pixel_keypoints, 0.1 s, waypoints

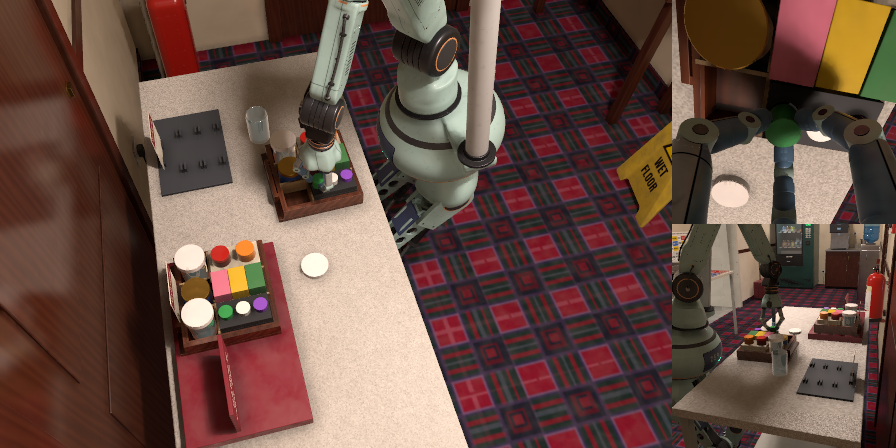R -41 -108 1477, -6 48 88, 100 8 2, 22, tips 0 -20 146, 16 9 146, -16 9 146. Base. Camera 1260, 0 -55 -83

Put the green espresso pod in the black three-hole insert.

R480384511475433507486433506t500507497i491495496m509495496 B500500500
